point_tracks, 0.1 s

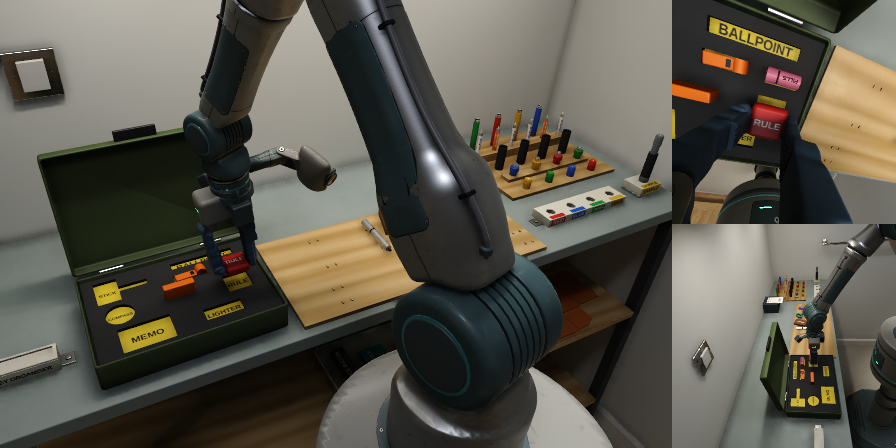R -153 56 991, 7 79 61, 88 -33 33, 41. Base. Camera 1572, 2 -82 -57
0: (233.8, 199.0, 0.918)
1: (229.5, 261.9, 0.981)
2: (262.6, 249.3, 1.001)
base: (0.000, 0.000, 0.000)

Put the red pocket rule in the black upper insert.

0: (234.1, 201.1, 0.920)
1: (230.3, 263.5, 0.983)
2: (262.3, 251.4, 1.003)
